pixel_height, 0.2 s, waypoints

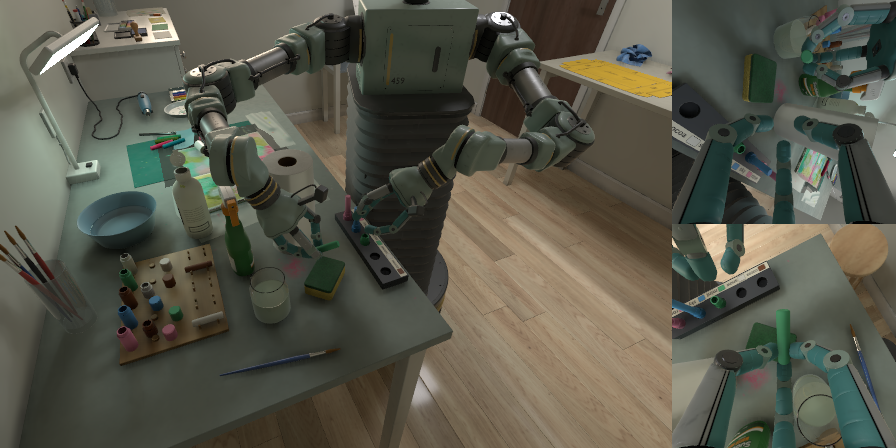R -45 516 534, 50 87 3, -48 30 -83, 11, tips 0 -14 146, 12 7 146, -10 6 146. L 61 494 608, -76 65 -3, -59 -71 -39, 28, tips 0 22 147, 19 -11 147, -19 -11 147. Base. Camera 648, 0 64 77, 100 0 0

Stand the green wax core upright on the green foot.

R325244120494489496489t500512494i486488490m514492492 L360227153498499517501t500501500i500500500m499500500 B500500500
